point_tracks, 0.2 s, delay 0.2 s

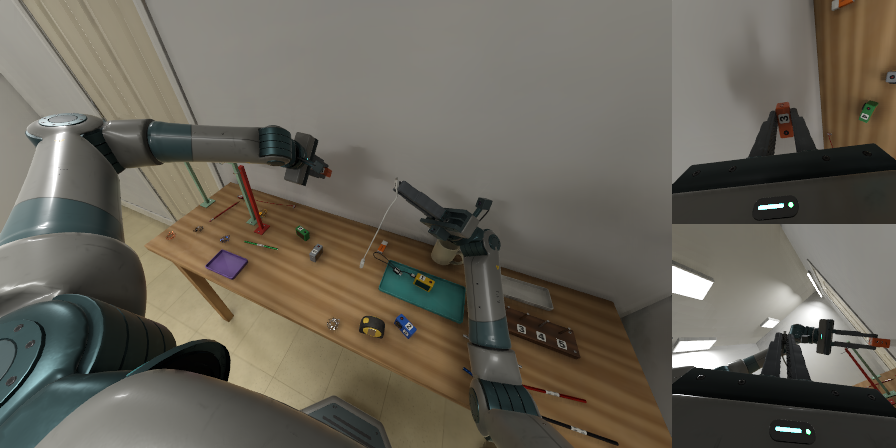R 148 -79 498, -82 -51 -25, -21 -13 97, 10. L -45 -176 737, 35 -2 94, -29 95 13, 25. Base. Head 25 45. Camera 714, 0 -70 -71
0: (439.5, 215.3, 0.528)
1: (404.8, 187.2, 0.484)
2: (398.2, 187.4, 0.512)
10: (303.9, 160.7, 0.625)
11: (319.4, 176.3, 0.740)
12: (323.3, 162.9, 0.734)
base: (0.000, 0.000, 0.000)
head: (0.435, 0.787)

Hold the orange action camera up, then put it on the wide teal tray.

0: (442.1, 206.3, 0.531)
1: (414.2, 171.2, 0.483)
2: (408.3, 172.0, 0.501)
10: (310.9, 154.7, 0.578)
11: (333.6, 163.7, 0.683)
12: (336.7, 157.7, 0.675)
